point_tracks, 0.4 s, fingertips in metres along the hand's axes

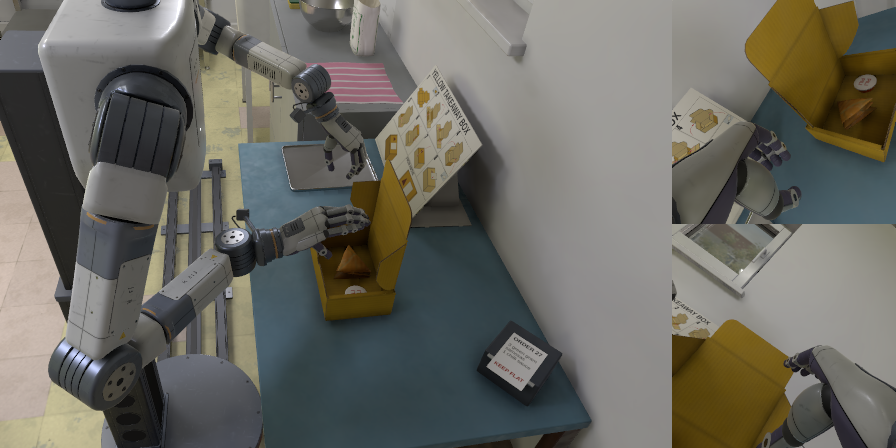R 15 21 1098, 76 27 59, 57 -71 -42, 96, tips 15 -12 123, 21 104 125, 4 106 126, -13 107 121, -28 104 102. L 12 -134 1341, -10 74 67, -90 -35 25, 35, tips 15 -22 124, 21 -72 125, 4 -72 125, -12 -72 122, -28 -74 109. Base. Camera 1761, 8 -74 -67
0: (294.7, 217.4, 1.027)
1: (326.3, 253.0, 1.122)
2: (359.3, 213.0, 1.074)
3 thumb: (0.015, -0.012, 0.123)
4 index: (0.021, 0.104, 0.125)
5 middle: (0.004, 0.106, 0.126)
6 ring: (-0.013, 0.107, 0.121)
7 little: (-0.028, 0.104, 0.102)
10: (345.3, 127.4, 1.261)
11: (329.9, 165.3, 1.348)
12: (350.0, 172.4, 1.334)
13 thumb: (0.015, -0.022, 0.124)
14 index: (0.021, -0.072, 0.125)
15 middle: (0.004, -0.072, 0.125)
16 ring: (-0.012, -0.072, 0.122)
17 little: (-0.028, -0.074, 0.109)
base: (0.000, 0.000, 0.000)

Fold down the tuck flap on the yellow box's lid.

0: (321.8, 197.4, 1.059)
1: (360.2, 226.3, 1.149)
2: (385.3, 183.6, 1.088)
4 index: (0.021, 0.105, 0.124)
5 middle: (0.004, 0.106, 0.125)
10: (364.7, 128.1, 1.246)
11: (347.6, 165.4, 1.335)
12: (366.1, 175.0, 1.315)
